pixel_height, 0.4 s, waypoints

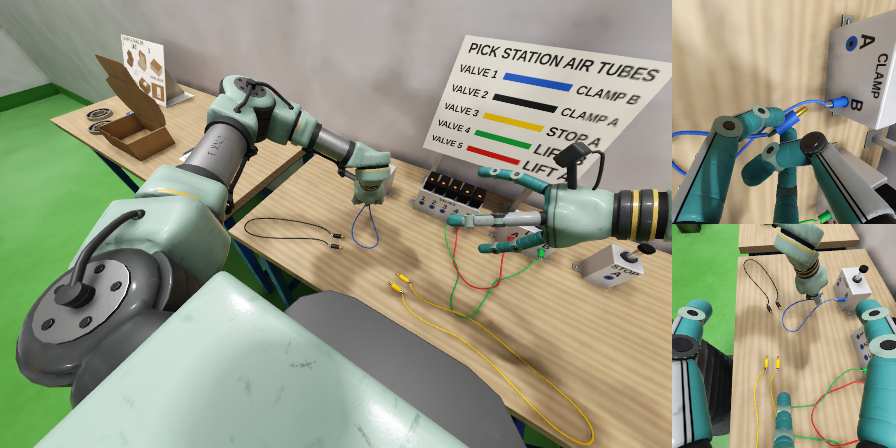R 246 298 254, -63 58 51, 77 40 50, 142, tips 0 -82 147, 71 41 147, -71 41 147. L 102 536 522, 8 90 43, 2 -44 90, 18, tips 0 -28 100, 12 -1 145, -12 -1 145. Base. Head 33 52. Camera 615, 0 79 61, 100 0 0

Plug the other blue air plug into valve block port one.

R477213317 L405205076496540493485t500500500i485501493m515501493 B500500500
